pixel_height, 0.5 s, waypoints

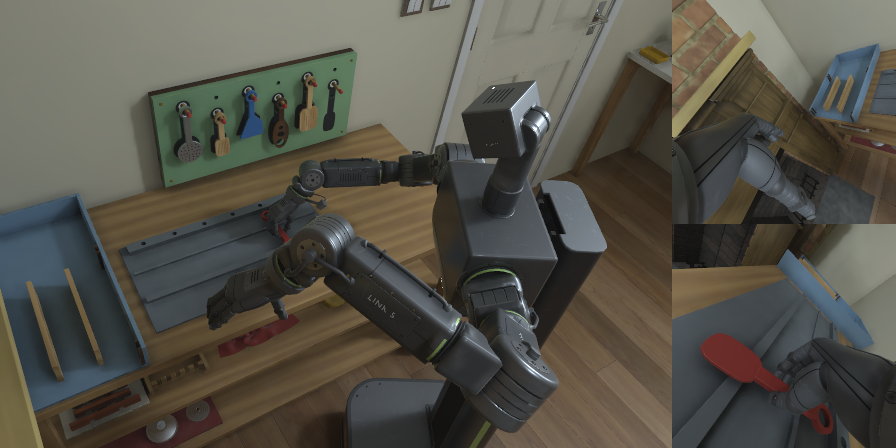R -37 1242 1164, 0 100 0, -85 0 -52, 14, tips 12 24 105, 21 50 106, 6 51 105, -9 34 53, -18 33 48. L -57 730 513, 0 100 0, 100 0 2, 81, tips 13 10 103, 18 -89 104, 3 -90 105, -11 -90 102, -24 -88 86. Base. Camera 1276, 7 71 70, 99 -10 0

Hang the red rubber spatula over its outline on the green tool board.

R296192119531526525486t502513496i498493498m499494498r500500497l501500497 L249312547 B500500500
